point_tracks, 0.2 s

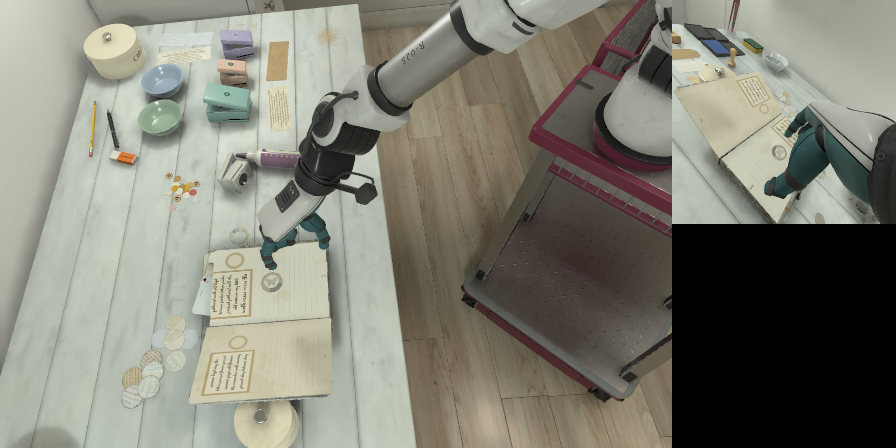R -61 47 753, 12 60 79, -92 37 -14, 49, tips 15 3 125, 15 90 125, 7 44 74, -10 40 66. Camera 1552, -7 -50 -86
0: (280.6, 205.3, 0.658)
1: (316.5, 244.3, 0.758)
2: (275.9, 260.7, 0.748)
3: (0.015, 0.003, 0.125)
4: (0.015, 0.090, 0.125)
5: (0.007, 0.044, 0.074)
6: (-0.010, 0.040, 0.066)

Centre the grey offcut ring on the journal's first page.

done
